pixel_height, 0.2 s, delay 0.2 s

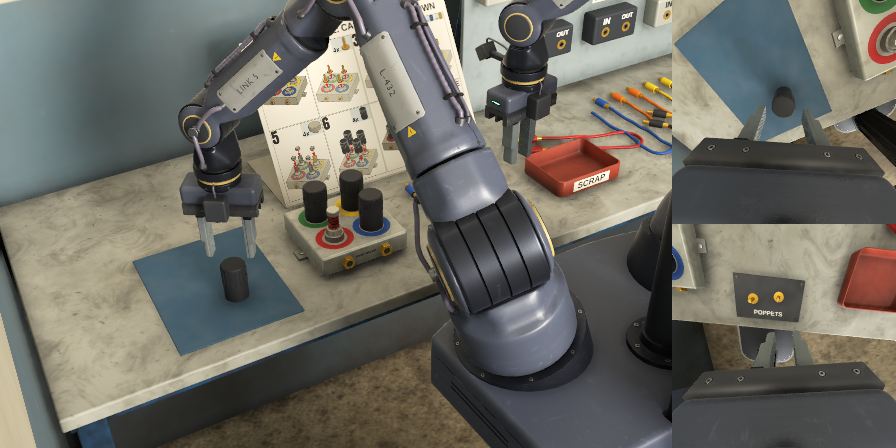R 252 706 1190, 0 100 0, 79 0 61, 24. L -201 764 1044, 0 100 1, 99 0 -13, 52. Base. Camera 860, -3 57 82, 100 5 0

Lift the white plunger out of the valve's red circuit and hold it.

R517151153 L270212132500500500482
